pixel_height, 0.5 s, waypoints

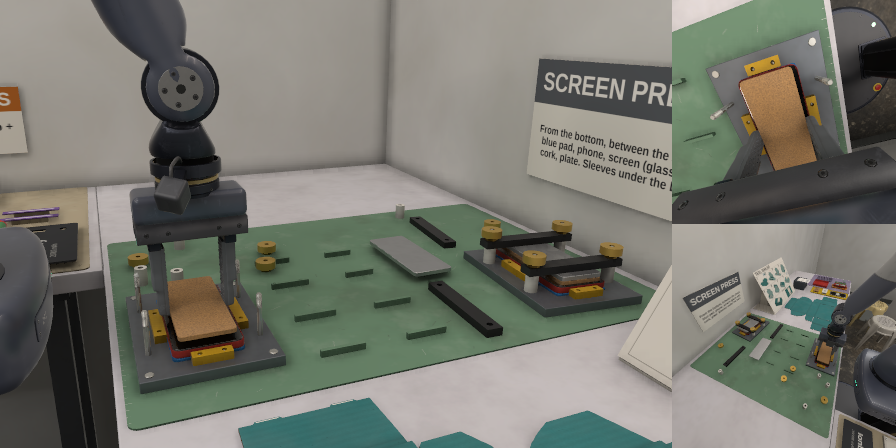R -149 275 587, 1 100 0, -93 0 -37, 57. Base. Camera 320, 0 31 95, 100 -1 0

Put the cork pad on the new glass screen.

R196298042500500500496 B500500500
